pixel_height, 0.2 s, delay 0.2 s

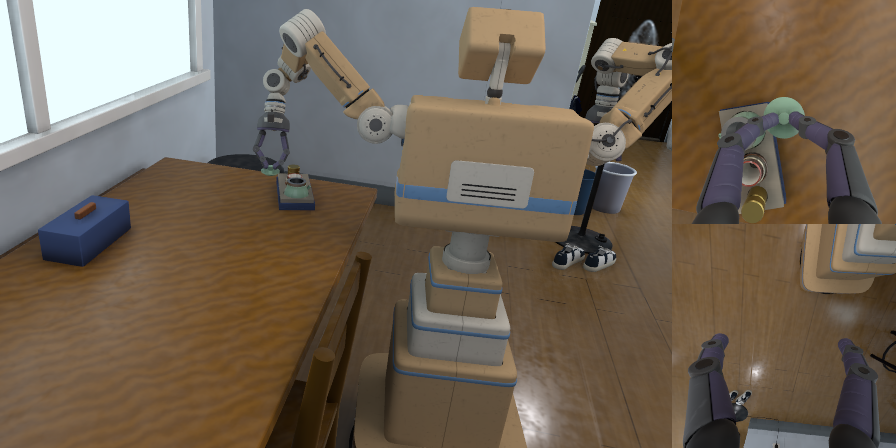R 819 506 1676, -1 100 -10, -100 0 10, 126, tips 0 -74 146, 0 74 147. L -148 571 1578, -1 90 -43, -100 -1 0, 9, tips 0 13 145, 0 -13 146. Base. Camera 698, 3 43 90, 100 -7 0

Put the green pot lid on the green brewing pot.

R593153193500500500500i500500500 L294162128500480499491t500490496i500514494
